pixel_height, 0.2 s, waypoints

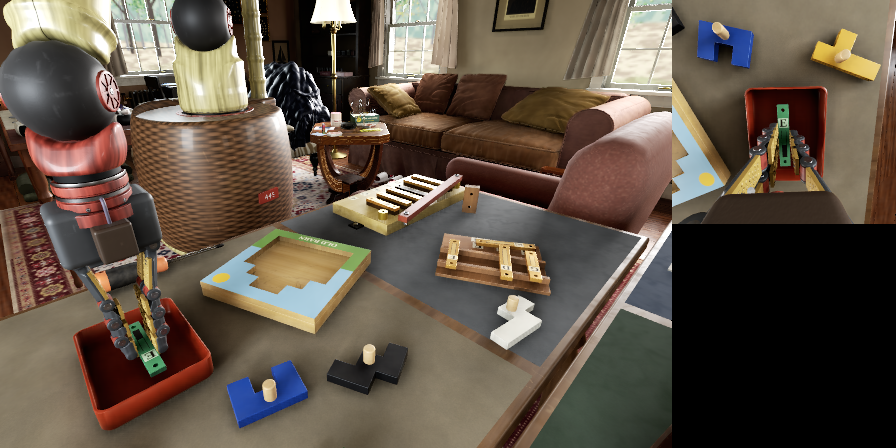R -238 308 340, 0 100 0, -75 1 -66, 16. Camera 348, -1 43 90, 100 1 0

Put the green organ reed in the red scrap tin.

R142341031499500500492
